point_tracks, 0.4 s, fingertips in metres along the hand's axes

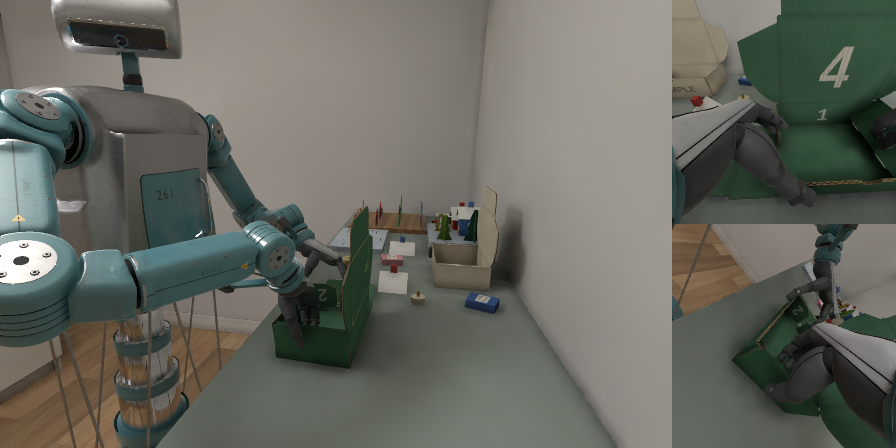R -59 204 699, 19 97 17, 23 -22 95, 39, tips 15 20 125, 21 75 126, 4 72 125. L -23 160 876, -1 90 -44, -100 -3 -5, 96, tips 15 16 121, 24 -92 126, 1 -103 125. Base. Camera 412, 1 -97 -23
0: (290.0, 271.3, 0.678)
1: (298.7, 339.5, 0.671)
2: (308.3, 324.0, 0.727)
3 thumb: (0.015, 0.020, 0.125)
4 index: (0.021, 0.075, 0.126)
5 middle: (0.004, 0.072, 0.125)
10: (326.1, 244.0, 0.929)
11: (300.6, 290.3, 0.873)
12: (349.7, 291.5, 0.879)
13 thumb: (0.015, 0.016, 0.121)
14 index: (0.024, -0.092, 0.126)
15 middle: (0.001, -0.103, 0.125)
base: (0.000, 0.000, 0.000)

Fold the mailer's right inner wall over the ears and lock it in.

0: (288.2, 283.9, 0.678)
1: (298.4, 349.7, 0.679)
2: (305.3, 338.1, 0.718)
3 thumb: (0.015, 0.032, 0.123)
4 index: (0.020, 0.066, 0.124)
5 middle: (0.004, 0.070, 0.124)
10: (326.8, 245.1, 0.930)
11: (300.7, 291.1, 0.873)
12: (349.8, 293.0, 0.880)
13 thumb: (0.016, 0.016, 0.121)
14 index: (0.022, -0.105, 0.124)
15 middle: (0.004, -0.106, 0.126)
